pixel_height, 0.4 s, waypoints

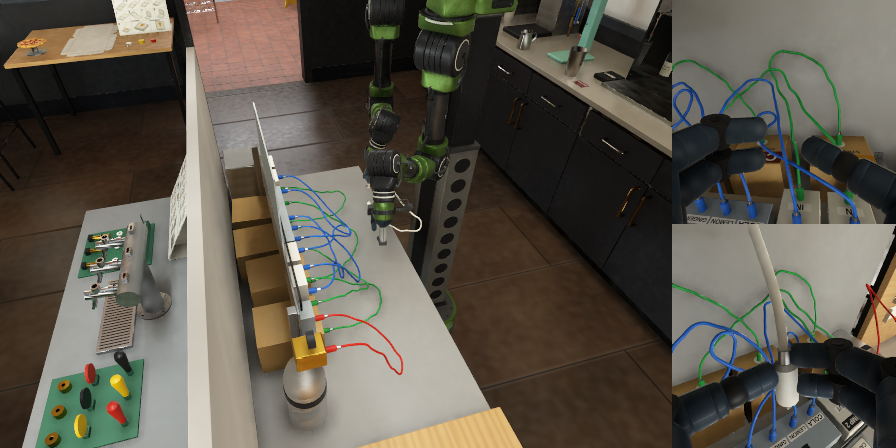R 113 920 1226, -7 79 -61, 40 -54 -74, 7, tips 0 -12 126, 12 11 130, -12 14 130. L 109 878 942, -4 98 18, 6 18 -98, 23, tips 0 20 130, 12 -19 130, -12 -19 131. Base. Camera 1229, -1 66 75, 100 2 0

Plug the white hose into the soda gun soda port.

R342185326515496518493t500515490i500487493m500486492 L377234351499499500499t500500500i500500500m500500500 B500500500
